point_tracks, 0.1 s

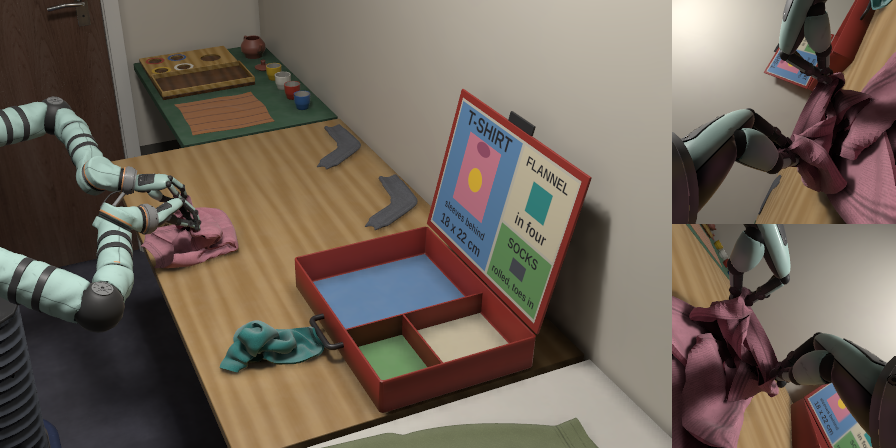R -319 5 2000, 61 52 60, 47 -84 26, 0, tips 11 42 104, 19 40 105, 3 37 105. L -365 -53 2097, 61 52 59, -79 45 42, 0, tips 13 -29 105, 18 -42 105, 3 -40 106. Base. Camera 1882, -2 -86 -51
0: (154.3, 196.2, 1.928)
1: (191.0, 228.8, 1.997)
2: (195.5, 221.3, 2.003)
3: (0.011, 0.042, 0.104)
4: (0.019, 0.040, 0.105)
5: (0.003, 0.037, 0.105)
10: (142.7, 172.1, 2.025)
11: (177.2, 202.4, 2.101)
12: (183.3, 198.6, 2.092)
13: (0.013, -0.029, 0.105)
14: (0.018, -0.042, 0.105)
15: (0.003, -0.040, 0.106)
base: (0.000, 0.000, 0.000)

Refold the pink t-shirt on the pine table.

0: (144.6, 205.7, 1.930)
1: (184.6, 235.1, 1.998)
2: (188.7, 227.3, 2.003)
3: (0.019, 0.077, 0.080)
4: (0.014, 0.014, 0.089)
5: (0.005, 0.025, 0.097)
10: (133.6, 181.3, 2.027)
11: (171.3, 208.3, 2.102)
12: (177.0, 204.0, 2.093)
13: (0.019, -0.071, 0.080)
14: (0.014, -0.015, 0.089)
15: (0.005, -0.025, 0.096)
